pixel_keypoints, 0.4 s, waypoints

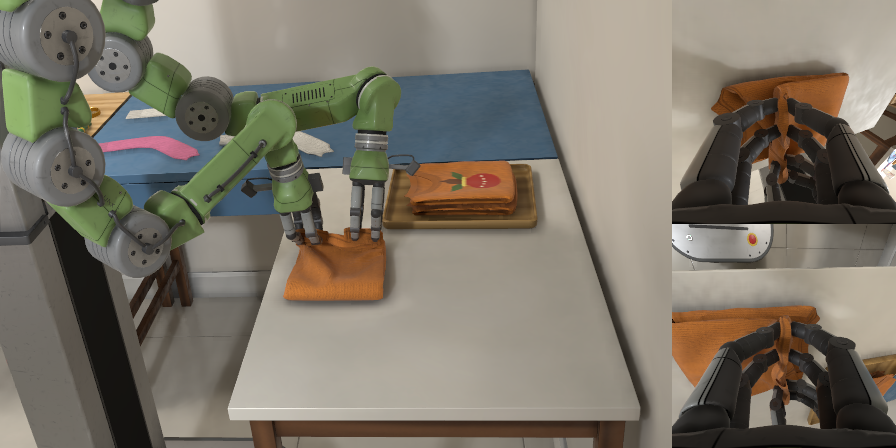R -51 20 1488, 21 73 65, 6 -68 73, 2, tips 18 -6 147, 18 12 146, -18 8 147, -18 -11 147. L 55 15 1474, -6 99 10, -11 9 -99, 2, tips 18 7 147, 18 -11 146, -18 -9 147, -18 9 148. Base. Camera 1562, -9 -87 -48

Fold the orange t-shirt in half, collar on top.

R457449511473525512473517509t500524486i500467481m500466478r500536478 L534421511529518513530517509t500475485i500533481m500536477r500463476 B500500500
